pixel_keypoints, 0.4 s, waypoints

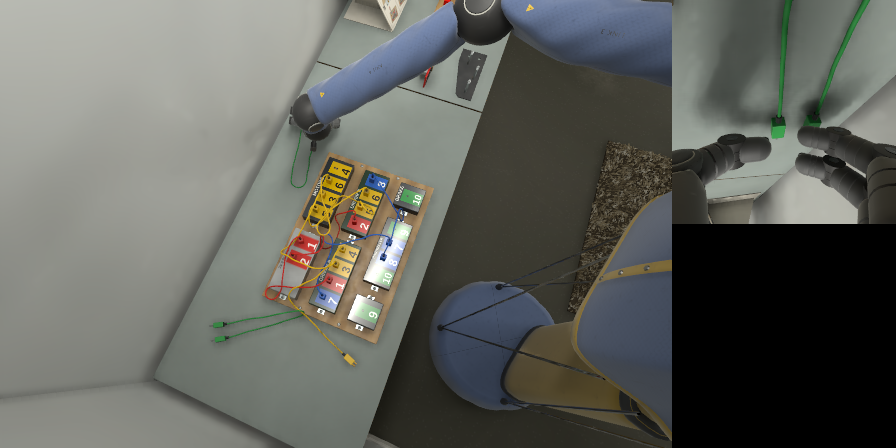R -71 -347 1304, -7 -33 94, -98 -13 -12, 24, tips 0 -24 159, 15 22 161, -15 23 161. Base. Camera 2005, -5 -32 -95

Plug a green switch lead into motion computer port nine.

R479351518t500500500i500500500m500500500 B500500500
